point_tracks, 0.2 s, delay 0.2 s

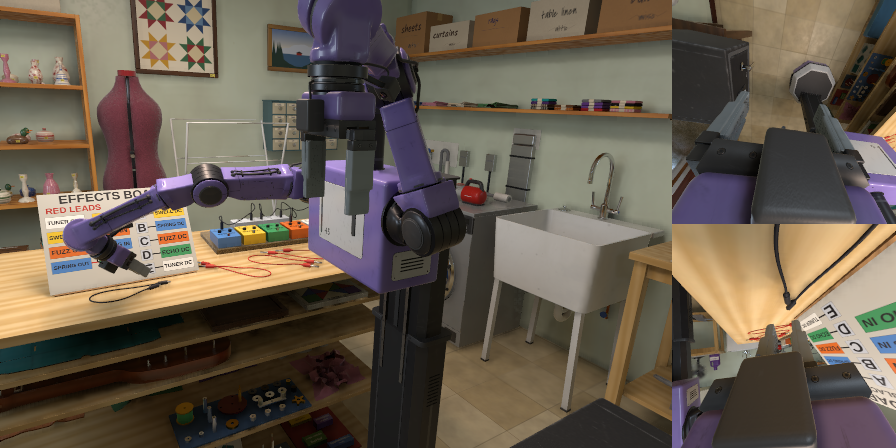R -558 132 1275, 39 50 77, -83 -18 53, 22. L -3 -35 551, -3 96 26, -51 -24 83, 94. Base. Camera 1413, 3 -96 -26
0: (107.7, 250.1, 1.182)
1: (145.0, 270.7, 1.264)
2: (136.2, 267.3, 1.286)
10: (336.0, 93.8, 0.520)
11: (311.4, 186.5, 0.598)
12: (358.2, 203.9, 0.504)
base: (0.000, 0.000, 0.000)

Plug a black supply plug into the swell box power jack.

0: (114.7, 258.2, 1.212)
1: (150.9, 278.0, 1.293)
2: (142.8, 274.5, 1.315)
10: (335.9, 93.7, 0.520)
11: (311.3, 186.4, 0.598)
12: (358.1, 203.7, 0.504)
